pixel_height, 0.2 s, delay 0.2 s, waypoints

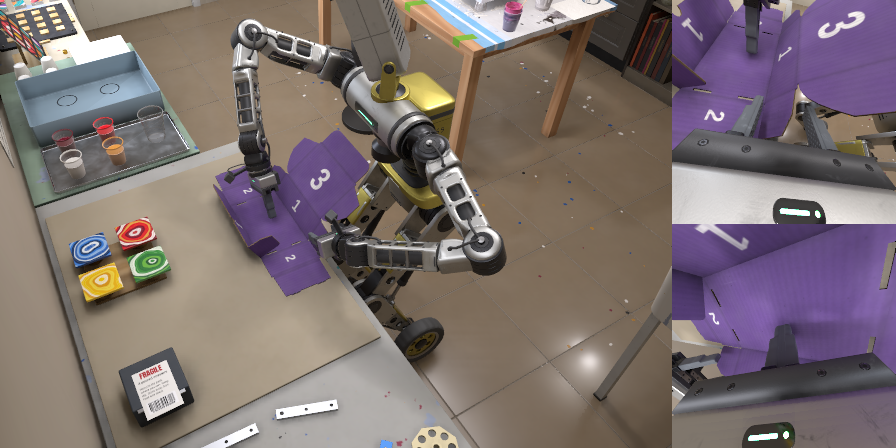R -180 1171 1155, 22 89 -40, -42 46 78, 0. L -32 1140 1052, -42 50 76, 89 3 46, 56. Base. Camera 1196, 0 72 69, 100 0 0

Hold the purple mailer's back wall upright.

R270213023500500500500 L309225055511500505453 B500500500
